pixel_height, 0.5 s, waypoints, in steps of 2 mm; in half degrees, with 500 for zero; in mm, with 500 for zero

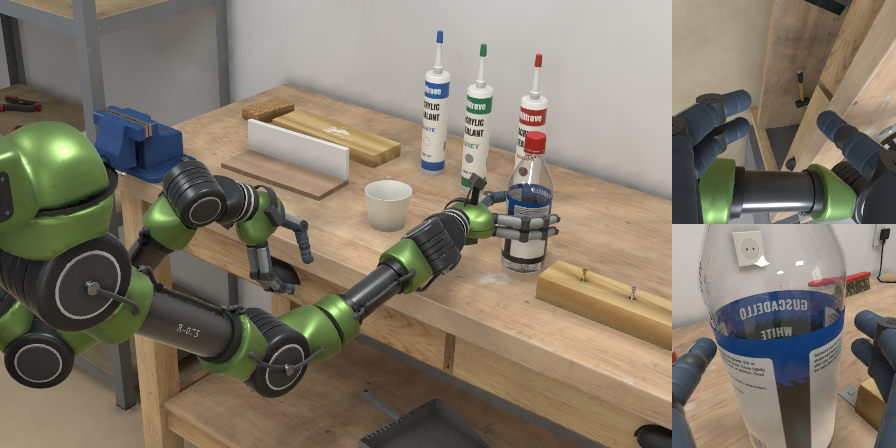R 340 785 1564, 94 2 35, 35 0 -94, 105, tips 0 -62 145, 12 60 147, -12 60 147. L -59 816 1406, 46 88 10, 51 -36 78, 50, tips 0 34 145, 12 -33 147, -12 -34 146. Camera 1772, 0 46 89, 100 -1 0

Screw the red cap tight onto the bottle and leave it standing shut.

R481196514491501526501t500500500i500500500m500500500 L293270478500501500501t500500500i500499500m500500500
